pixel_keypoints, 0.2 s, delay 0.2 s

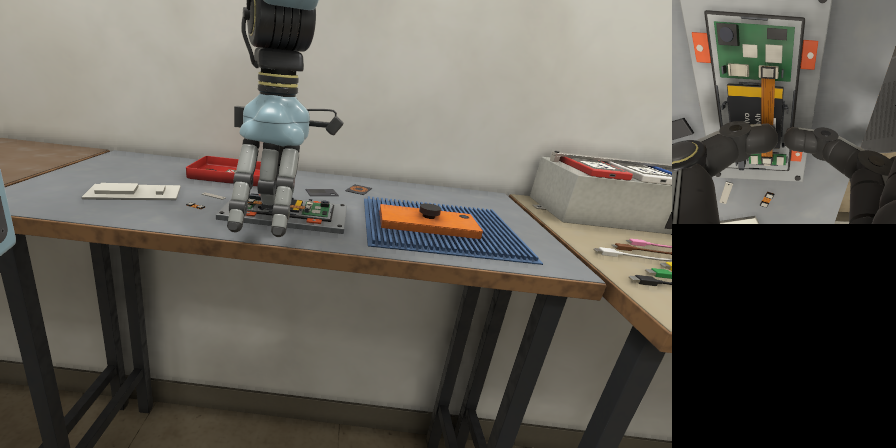R -104 -34 664, -9 92 38, -5 37 -93, 5, tips 0 -18 156, 30 121 160, 0 10 157, -30 122 160. Camera 254, 10 -92 -37

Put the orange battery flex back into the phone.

R402334508410440508403449498t500499502i500503497m500507503r500503497
